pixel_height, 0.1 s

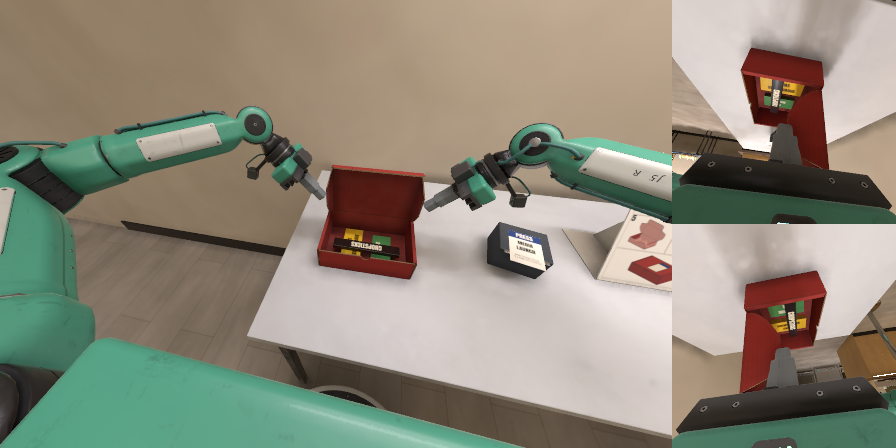R 225 352 404, -64 76 11, -17 0 -98, 0. L -41 355 452, 63 76 -12, 18 0 98, 0. Base. Camera 541, 0 72 70, 100 0 0

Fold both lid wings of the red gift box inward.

R441203188503500499515 L309189185502500500515
